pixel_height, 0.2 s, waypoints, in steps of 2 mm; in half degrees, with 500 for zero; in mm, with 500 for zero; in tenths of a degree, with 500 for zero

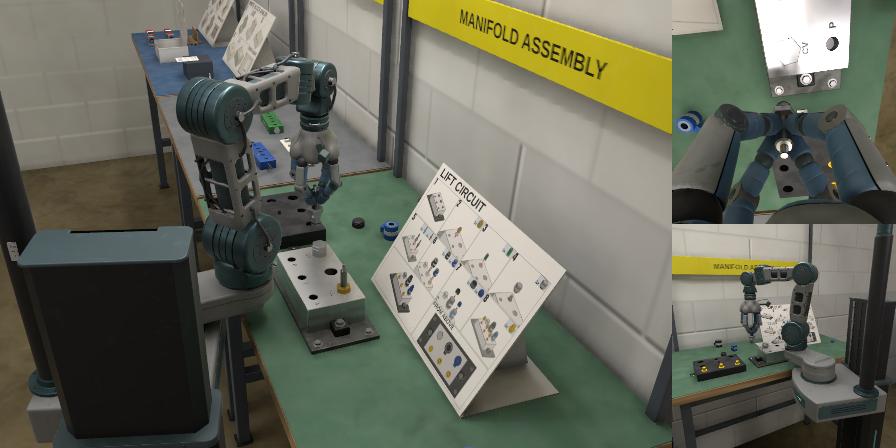R -40 630 1243, 0 100 1, -84 -1 54, 10, tips 0 -15 156, 15 0 157, 0 14 157, -14 0 157. Base. Camera 1701, 0 49 87, 100 -1 0

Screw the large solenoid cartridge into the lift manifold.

R320203540499446500490t500523485i465500474m500465474r536500473 B500500500
